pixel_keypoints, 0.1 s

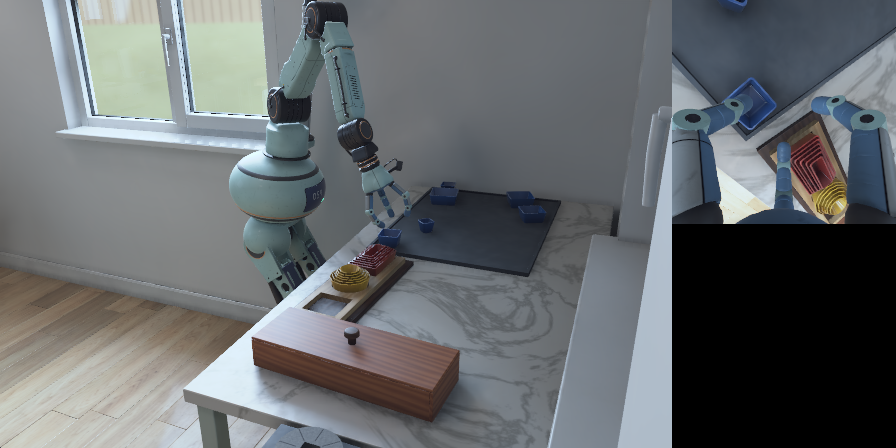R 159 -22 1686, 43 88 20, 3 20 -98, 72, tips 0 -47 146, 36 21 146, -37 21 146. Base. Camera 700, -4 -93 -36

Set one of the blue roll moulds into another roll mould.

R538433513554483514562491508t500498500i506503501m494503501 B500500500
